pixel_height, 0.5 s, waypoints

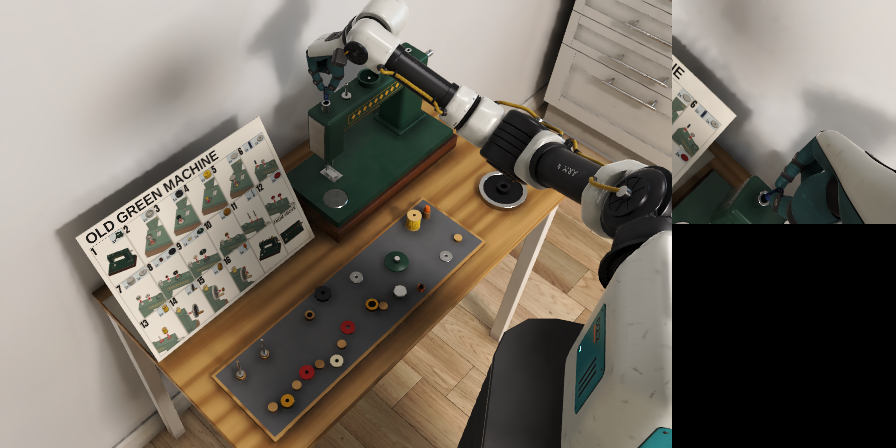R -17 908 1029, -2 100 0, -82 -2 57, 0, tips 15 38 125, 16 57 126, 7 45 63, -10 43 56, -22 42 51. Base. Camera 1222, 0 80 61, 100 0 0

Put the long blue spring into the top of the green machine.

R324095291500501501501t501509497i501491497m500499500r500499500l501499500 B500500500
